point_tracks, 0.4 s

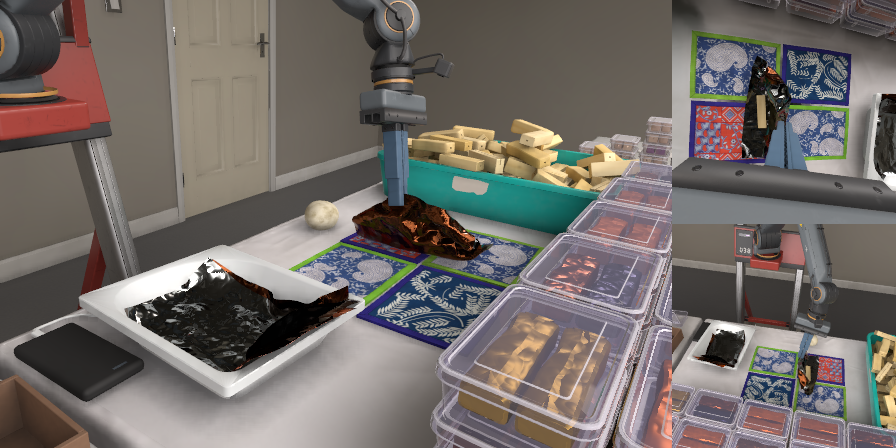R 100 -41 849, 5 99 9, -62 10 -78, 2. Camera 352, 4 -94 -34
0: (393.9, 122.4, 0.839)
1: (400.5, 197.0, 0.857)
2: (393.4, 197.8, 0.840)

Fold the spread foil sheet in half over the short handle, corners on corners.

0: (377.4, 125.5, 0.800)
1: (394.7, 198.7, 0.840)
2: (386.1, 203.1, 0.822)
